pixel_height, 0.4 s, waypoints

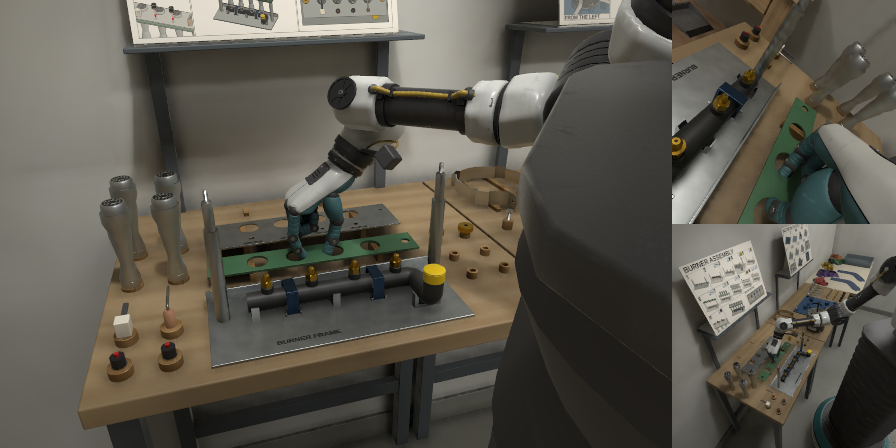R -41 367 661, 0 100 0, -96 0 -26, 12, tips 15 27 124, 15 65 125, 7 44 64, -10 41 58, -21 40 52. Base. Camera 393, -1 44 90, 100 2 0

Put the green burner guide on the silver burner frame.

R313242038500500500488t501512497i502487496m500501498r500500500l500500500
